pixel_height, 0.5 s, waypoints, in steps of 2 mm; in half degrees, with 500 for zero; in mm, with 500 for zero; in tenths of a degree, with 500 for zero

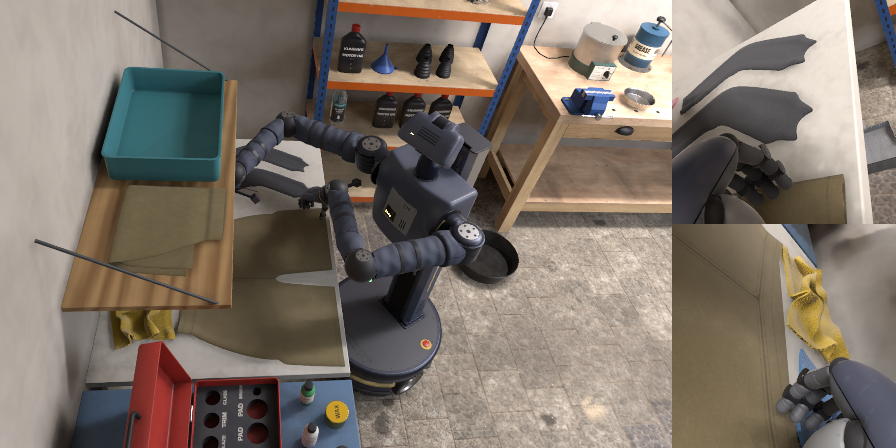R -258 1372 1187, -31 95 2, -35 -10 -93, 50, tips 15 14 124, 21 79 125, 4 80 125, -12 80 122, -28 82 109. L 110 1367 1321, 0 100 0, 59 0 -81, 50, tips 15 -15 124, 21 -79 125, 4 -80 126, -12 -80 122, -28 -82 109. Base. Camera 2204, 10 73 68, 99 -13 0

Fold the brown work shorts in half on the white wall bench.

R201231412507500485501t500500500i500500500r500500500l500500500 L315211412t500500500i500500500m500500499r500500500l500500500 B500500500
